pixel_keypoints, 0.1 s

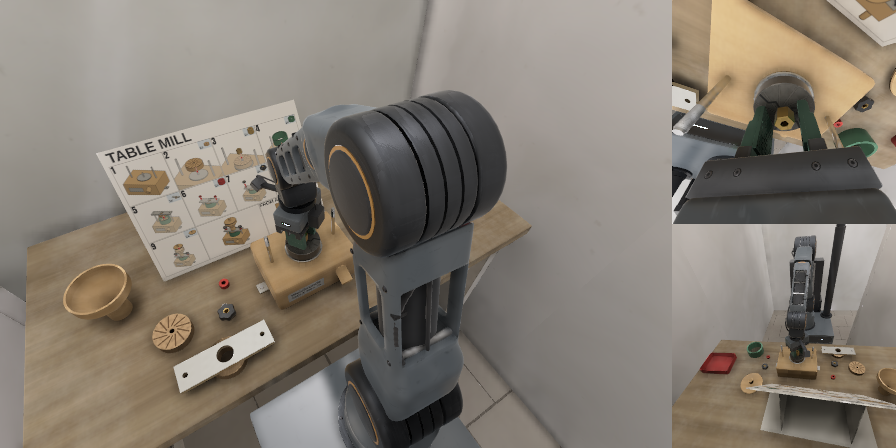R -71 22 686, 0 64 77, 39 -70 59, 33. Base. Camera 662, 0 -65 -76

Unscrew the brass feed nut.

R460454500454523508476505492 B500500500
